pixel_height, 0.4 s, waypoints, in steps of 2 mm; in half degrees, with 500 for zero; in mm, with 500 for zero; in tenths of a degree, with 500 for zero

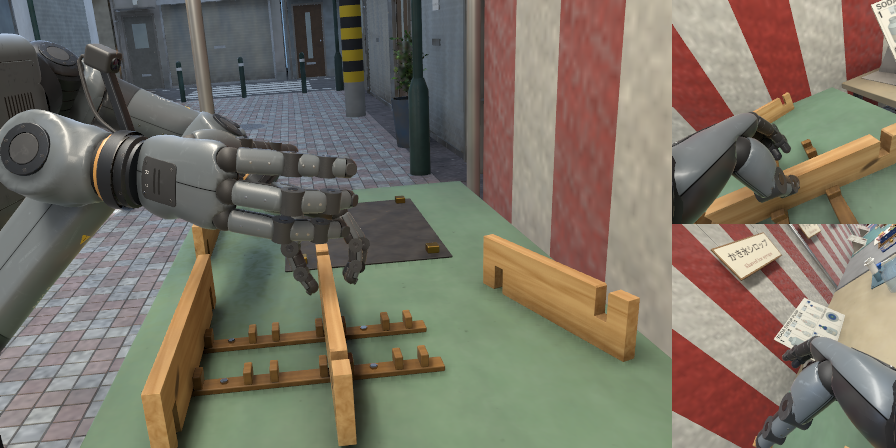R -30 105 490, 90 15 41, 41 5 -91, 96, tips 17 -13 122, 29 106 123, 6 107 125, -18 107 121. L -26 287 690, 18 94 -29, -98 15 -14, 33, tips 17 -22 124, 26 -72 124, 6 -71 124, -15 -71 121. Base. Camera 1196, -2 30 95, 100 7 0

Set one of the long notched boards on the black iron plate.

R308166546 L332303436500500500486t500493500i500506500m500508500r500508500 B500500500
